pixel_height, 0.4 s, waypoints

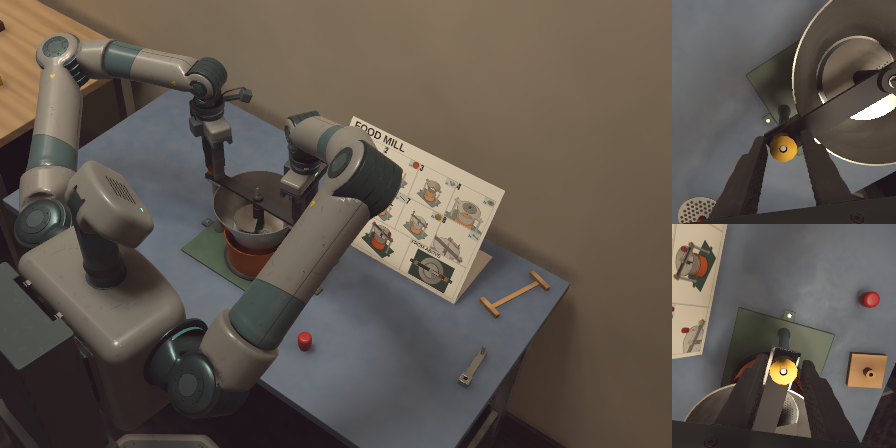R -15 1280 1222, 0 100 0, -49 0 -87, 39. L -230 1280 1384, 0 100 1, 50 1 -87, 39. Base. Camera 1498, 3 73 69, 100 -4 0

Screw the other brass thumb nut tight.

R304219217500377500500 L214167217500376499500 B500500500
